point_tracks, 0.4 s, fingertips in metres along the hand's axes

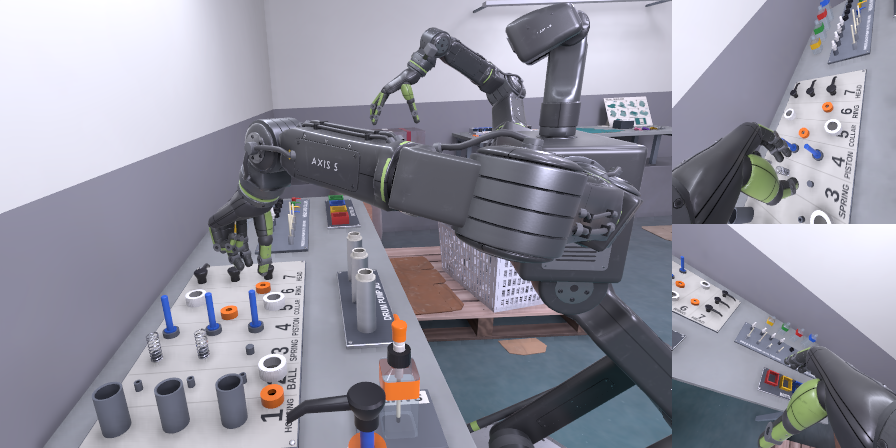R 167 -294 1118, 4 95 31, -99 -1 16, 96, tips 15 -12 123, 21 106 124, 4 106 125, -13 107 122, -28 104 102. L -134 64 642, 5 95 31, 76 16 -63, 30, tips 15 -24 125, 23 -69 126, 6 -70 126, -10 -40 66, -21 -39 60. Base. Camera 413, -4 -95 -31
0: (394.6, 73.4, 1.081)
1: (415.3, 118.1, 1.109)
2: (373.7, 119.5, 1.127)
3 thumb: (0.015, -0.012, 0.123)
4 index: (0.021, 0.106, 0.124)
5 middle: (0.004, 0.106, 0.125)
6 ring: (-0.013, 0.107, 0.122)
7 little: (-0.028, 0.104, 0.102)
10: (242.6, 190.2, 0.605)
11: (261.9, 266.0, 0.626)
12: (242.4, 259.2, 0.657)
13 thumb: (0.015, -0.024, 0.125)
14 index: (0.023, -0.069, 0.126)
15 middle: (0.006, -0.070, 0.126)
16 ring: (-0.010, -0.040, 0.066)
17 little: (-0.021, -0.039, 0.060)
base: (0.000, 0.000, 0.000)

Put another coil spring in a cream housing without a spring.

0: (394.4, 73.5, 1.081)
1: (415.2, 118.2, 1.109)
2: (373.6, 119.5, 1.128)
10: (190.5, 226.9, 0.602)
11: (211.2, 301.9, 0.624)
12: (193.9, 293.2, 0.655)
14 index: (0.024, -0.070, 0.126)
